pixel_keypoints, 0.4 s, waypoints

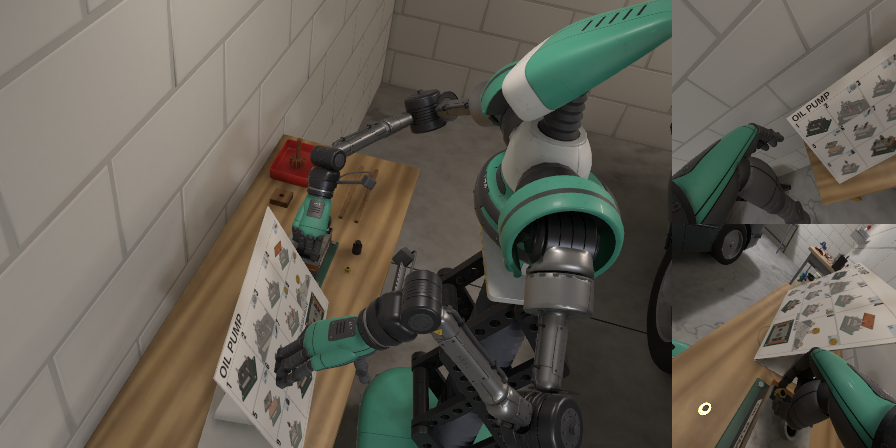R -47 66 1488, -11 73 68, -23 64 -73, 5, tips 14 33 124, 16 62 125, 6 44 68, -10 41 61, -22 40 55. L -16 215 943, -11 74 67, 99 14 0, 96, tips 15 12 123, 21 -106 124, 4 -106 125, -13 -107 122, -28 -104 102. Base. Camera 1132, 11 -74 -67

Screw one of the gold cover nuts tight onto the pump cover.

R483482500478536497479545501t502515496i501486496m500500501r500500502l502500502 L496641499528727499449711499 B500500500
